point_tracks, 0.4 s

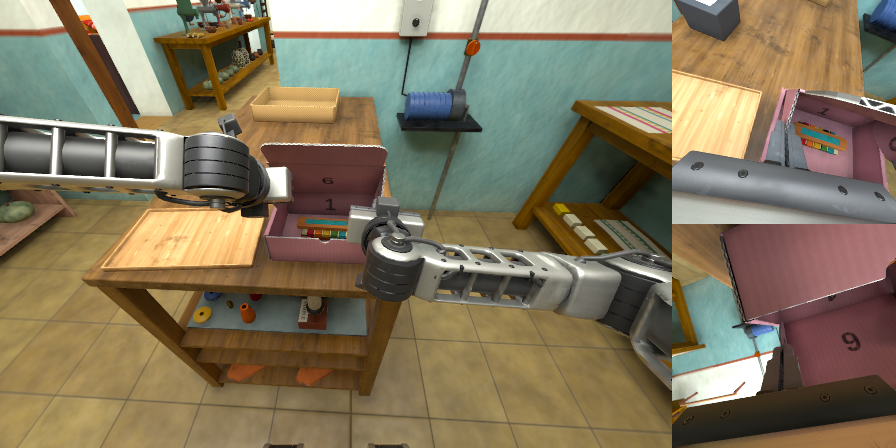R 84 -34 484, 9 -41 91, -99 -12 5, 2. L -122 -51 477, 2 4 100, 100 -5 -1, 2. Base. Head 0 43. Camera 427, 0 -73 -68
0: (383.7, 233.1, 0.375)
1: (384.4, 205.8, 0.483)
2: (372.7, 204.5, 0.484)
10: (247.5, 183.6, 0.357)
11: (276.4, 195.7, 0.476)
12: (264.8, 196.3, 0.477)
base: (0.000, 0.000, 0.000)
head: (-0.001, 0.752)

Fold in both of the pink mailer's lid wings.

0: (381.8, 259.6, 0.396)
1: (383.2, 217.1, 0.492)
2: (372.9, 216.1, 0.493)
10: (248.7, 217.3, 0.364)
11: (276.4, 208.5, 0.482)
12: (266.0, 208.9, 0.483)
head: (-0.003, 0.750)
